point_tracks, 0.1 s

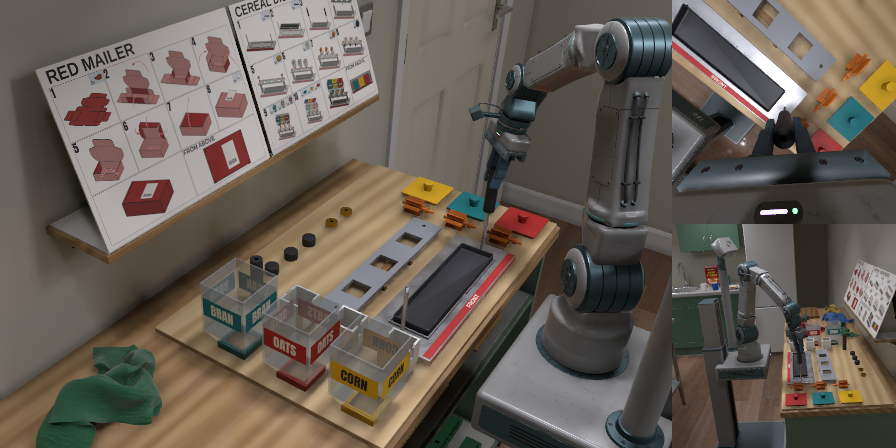R 339 -96 1587, -21 84 50, -21 -53 82, 25. Base. Camera 967, 4 -84 -54
0: (509.8, 128.3, 1.528)
1: (495.5, 183.6, 1.569)
2: (487.6, 173.6, 1.606)
base: (0.000, 0.000, 0.000)

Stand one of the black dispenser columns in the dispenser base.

0: (507.3, 142.2, 1.545)
1: (491.0, 193.7, 1.596)
2: (487.6, 189.1, 1.613)
